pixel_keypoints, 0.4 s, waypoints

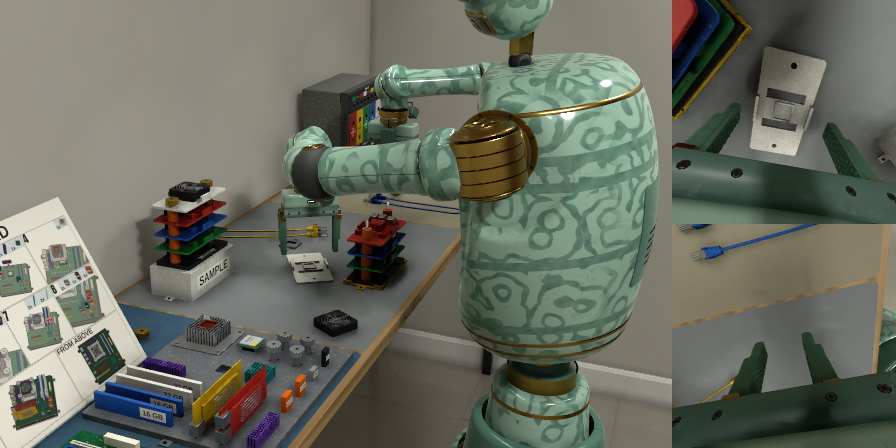R 132 -122 2012, -1 95 32, 92 13 -36, 42. L -55 47 1759, -1 94 34, -98 5 -18, 96. Base. Camera 698, 1 -94 -34

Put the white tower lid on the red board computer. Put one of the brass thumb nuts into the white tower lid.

R557346550545414549566418550 L473450500 B500500500
